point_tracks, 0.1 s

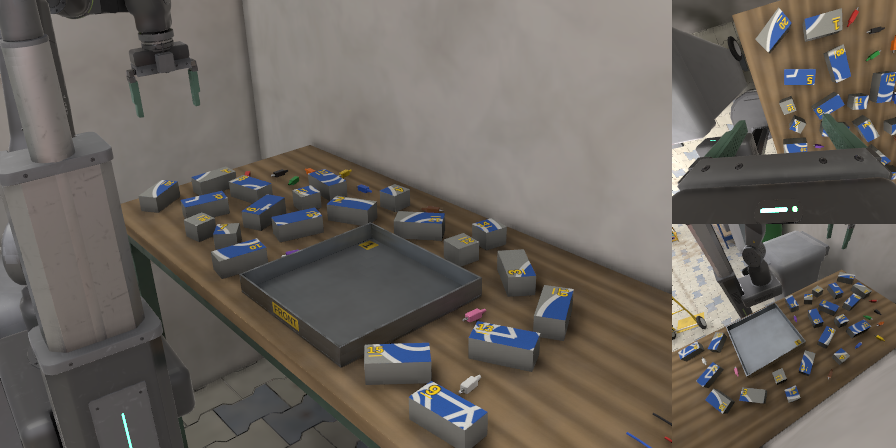R -346 -245 1547, 7 90 43, 88 -26 40, 109. Camera 1555, -7 -90 -43
0: (157.2, 46.0, 1.496)
1: (136.5, 110.5, 1.522)
2: (197.0, 98.2, 1.573)

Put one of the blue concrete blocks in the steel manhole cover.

0: (163.1, 50.0, 1.526)
1: (151.4, 110.2, 1.567)
2: (193.7, 103.8, 1.588)
